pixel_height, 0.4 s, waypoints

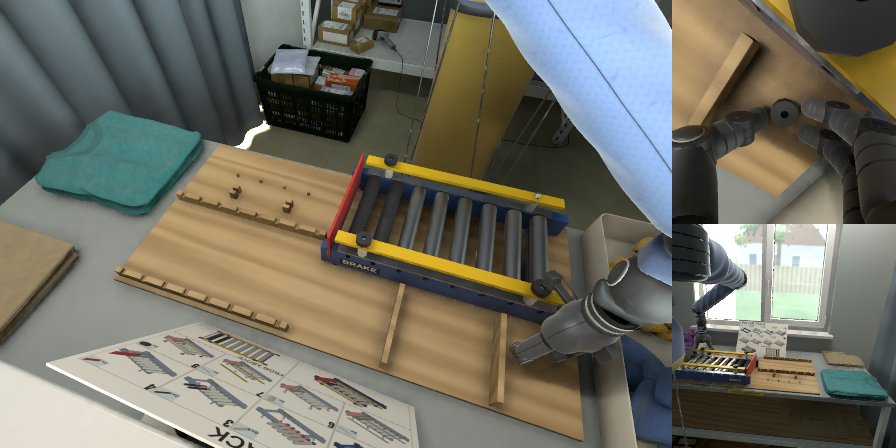R 361 618 173, 1 100 2, 96 -1 27, 33, tips 0 -28 176, 15 27 178, -15 26 178. Base. Camera 653, 0 81 59, 100 0 0

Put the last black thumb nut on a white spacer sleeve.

R536346035497507500501t500500500m500500500 B500500500
